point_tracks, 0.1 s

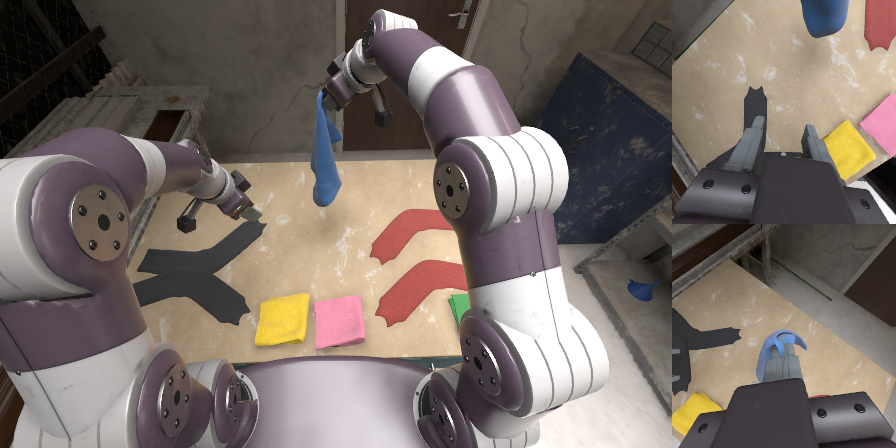R -9 -262 618, -38 0 92, 66 -70 27, 3. L -203 -39 658, 13 22 97, 67 70 -25, 50. Base. Head 0 52. Camera 1596, 0 -62 -79
0: (355.9, 74.8, 0.508)
1: (327.2, 104.4, 0.615)
2: (334.3, 98.2, 0.621)
10: (219.0, 188.0, 0.542)
11: (255.5, 216.4, 0.649)
12: (237.4, 195.4, 0.666)
base: (0.000, 0.000, 0.000)
head: (-0.001, 0.906)

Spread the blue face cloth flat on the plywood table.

0: (358.5, 77.6, 0.507)
1: (330.5, 106.8, 0.616)
2: (336.0, 100.2, 0.621)
10: (219.2, 188.9, 0.546)
11: (256.9, 216.5, 0.652)
12: (239.0, 195.7, 0.670)
